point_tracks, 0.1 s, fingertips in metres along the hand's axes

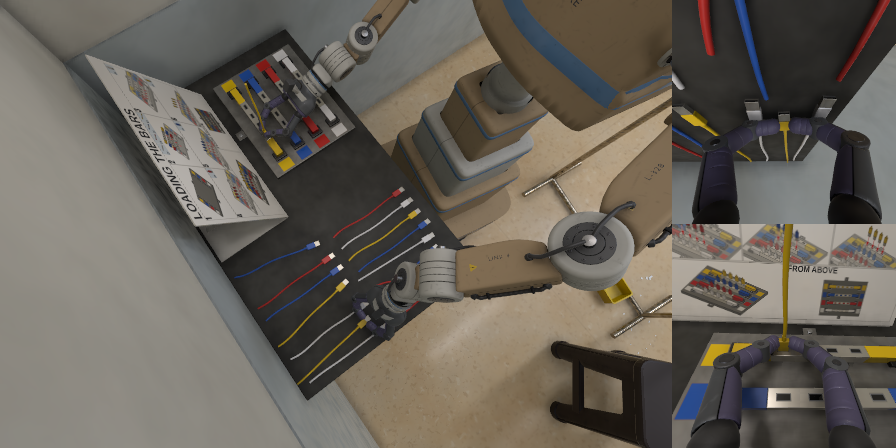R -174 -235 900, -75 60 27, -56 -80 19, 7, tips 0 -12 145, 0 11 146. L 64 224 829, -35 51 79, 66 73 -18, 8, tips 0 13 129, 0 -12 129. Base. Camera 860, 0 -25 -97
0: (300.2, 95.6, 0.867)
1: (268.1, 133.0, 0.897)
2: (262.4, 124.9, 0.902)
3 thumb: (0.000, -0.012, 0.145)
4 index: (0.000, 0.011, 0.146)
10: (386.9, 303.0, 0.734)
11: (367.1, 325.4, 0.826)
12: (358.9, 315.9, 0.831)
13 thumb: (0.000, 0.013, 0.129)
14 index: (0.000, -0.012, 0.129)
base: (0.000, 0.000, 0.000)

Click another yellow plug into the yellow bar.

0: (300.4, 95.7, 0.868)
1: (267.7, 132.0, 0.900)
2: (263.5, 126.0, 0.904)
3 thumb: (0.000, -0.006, 0.142)
4 index: (0.000, 0.001, 0.141)
10: (387.2, 302.9, 0.733)
11: (366.3, 324.1, 0.826)
12: (360.4, 317.3, 0.829)
13 thumb: (0.000, 0.003, 0.123)
14 index: (0.000, 0.004, 0.120)
